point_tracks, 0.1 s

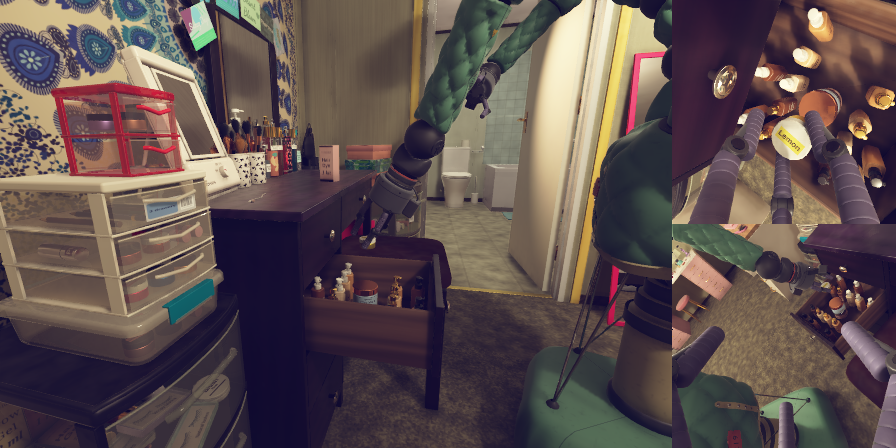R 378 -348 912, -51 59 -63, -80 -5 60, 102. L 66 30 729, -44 80 42, 76 8 64, 41. Camera 423, -2 -97 -24
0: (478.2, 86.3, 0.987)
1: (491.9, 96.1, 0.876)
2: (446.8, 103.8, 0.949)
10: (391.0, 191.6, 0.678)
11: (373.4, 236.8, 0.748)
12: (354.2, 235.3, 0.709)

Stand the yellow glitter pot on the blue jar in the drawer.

0: (478.2, 86.4, 0.988)
1: (491.9, 96.1, 0.876)
2: (446.8, 103.8, 0.949)
10: (390.1, 205.8, 0.679)
11: (371.1, 249.5, 0.746)
12: (354.8, 248.8, 0.713)
